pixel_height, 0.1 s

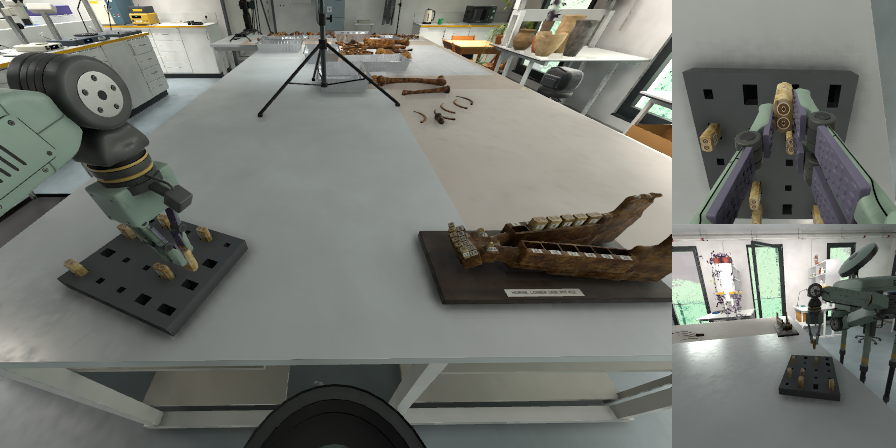R -272 321 282, 0 100 0, -34 0 -94, 14. Base. Head -1 43. Camera 451, 0 68 73, 100 0 0

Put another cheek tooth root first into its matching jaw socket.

R205240143500496500495
